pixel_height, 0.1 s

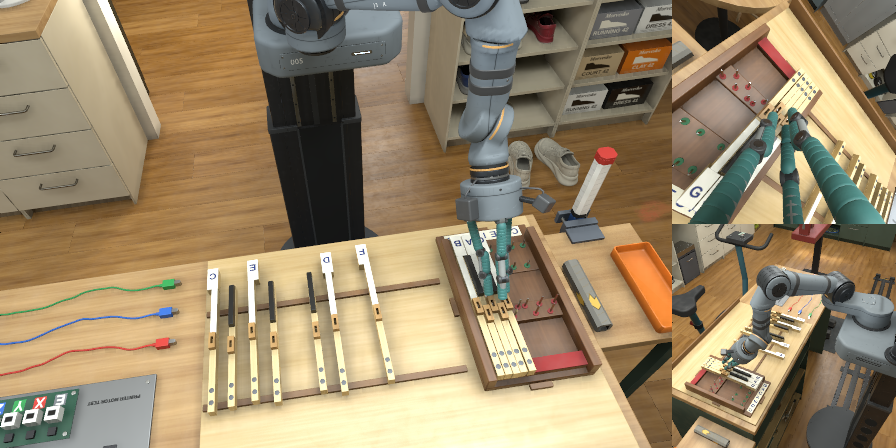R 240 779 476, 10 80 -59, 9 -60 -79, 20. Camera 893, -5 77 63, 100 7 0

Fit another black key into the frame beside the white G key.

R472289116501500500500
